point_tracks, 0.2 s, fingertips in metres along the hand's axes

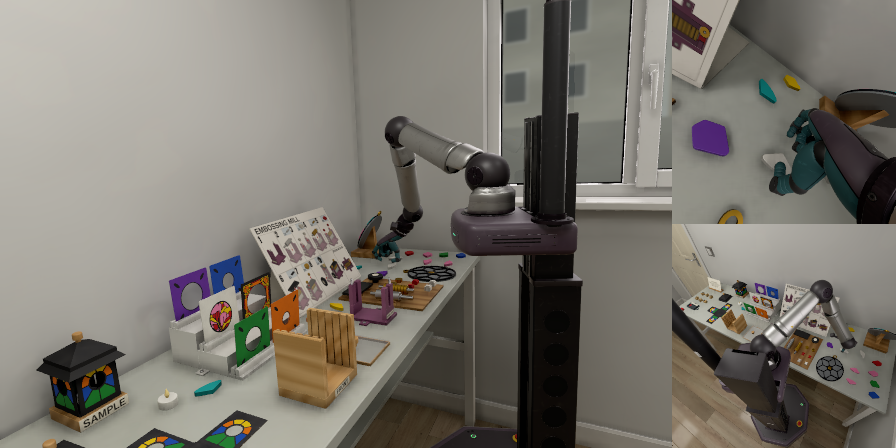R 204 155 1701, 6 98 17, -80 -5 60, 27, tips 16 18 107, 16 76 107, 6 44 74, -10 40 66, -21 39 60. Base. Camera 485, -6 -98 -18
0: (384.7, 232.4, 1.680)
1: (391.2, 262.4, 1.687)
2: (381.0, 261.2, 1.715)
3 thumb: (0.016, 0.018, 0.107)
4 index: (0.016, 0.076, 0.107)
5 middle: (0.006, 0.044, 0.074)
6 ring: (-0.010, 0.040, 0.066)
7 little: (-0.021, 0.039, 0.060)
base: (0.000, 0.000, 0.000)

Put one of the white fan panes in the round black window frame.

0: (385.9, 233.3, 1.672)
1: (392.3, 263.4, 1.680)
2: (382.1, 262.1, 1.708)
3 thumb: (0.016, 0.018, 0.106)
5 middle: (0.006, 0.043, 0.074)
6 ring: (-0.010, 0.040, 0.067)
